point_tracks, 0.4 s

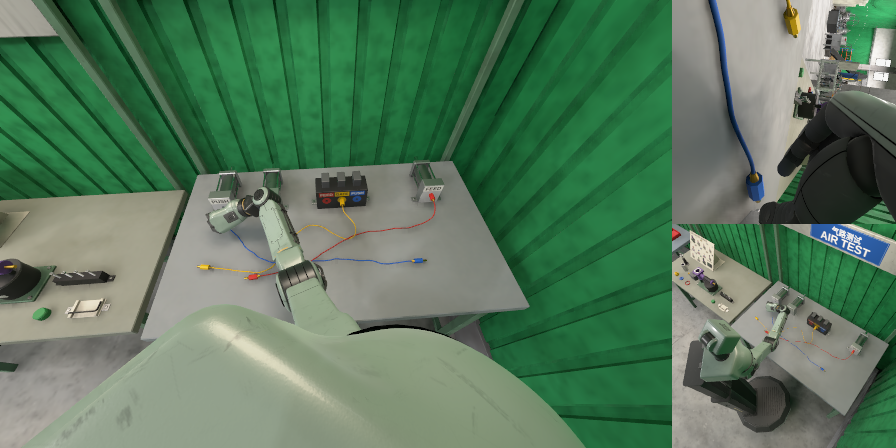R -435 -20 937, -58 -13 80, -70 58 -42, 18, tips 20 30 149, 20 82 150, 8 53 90, -13 48 80. Base. Head 43 54. Camera 790, 0 -58 -81
0: (227.8, 221.8, 0.841)
1: (224.7, 215.0, 0.945)
2: (215.8, 220.7, 0.929)
3: (0.020, 0.030, 0.149)
4: (0.020, 0.082, 0.150)
5: (0.008, 0.053, 0.090)
6: (-0.013, 0.048, 0.080)
base: (0.000, 0.000, 0.000)
head: (0.754, 0.949)

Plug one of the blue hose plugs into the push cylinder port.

0: (229.7, 224.6, 0.855)
1: (225.4, 218.4, 0.957)
2: (218.8, 222.6, 0.945)
3: (0.020, 0.036, 0.149)
4: (0.021, 0.075, 0.150)
